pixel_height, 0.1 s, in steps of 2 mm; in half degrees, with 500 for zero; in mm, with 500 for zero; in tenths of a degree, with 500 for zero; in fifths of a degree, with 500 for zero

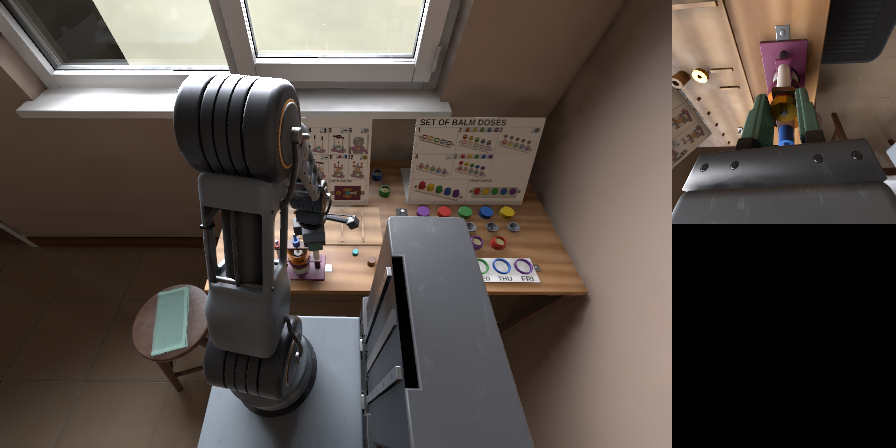R -57 653 413, 1 100 0, 12 0 -99, 27. Base. Head -89 54. Camera 1547, 0 81 58, 100 0 0

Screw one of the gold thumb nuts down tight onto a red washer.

R314240447500504500492
